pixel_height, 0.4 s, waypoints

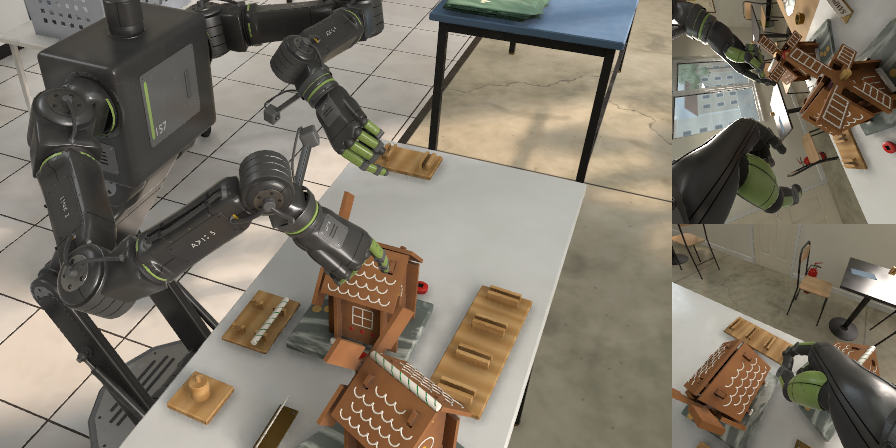R 9 697 839, -3 89 45, 94 18 -30, 0, tips 33 78 94, 29 109 122, 6 41 64, -10 38 59, -22 38 54. L 74 657 1063, 78 62 5, -2 -5 100, 29, tips 15 -16 124, 15 -78 126, 6 -44 74, -10 -40 66, -22 -39 60. Base. Camera 954, 0 60 80, 100 0 0

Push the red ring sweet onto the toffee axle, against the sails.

R342261257t501500500i499499500m500500500l500500500 L379158297500500500567t501529499i508472499m500443551r500500499l500500500 B500500500
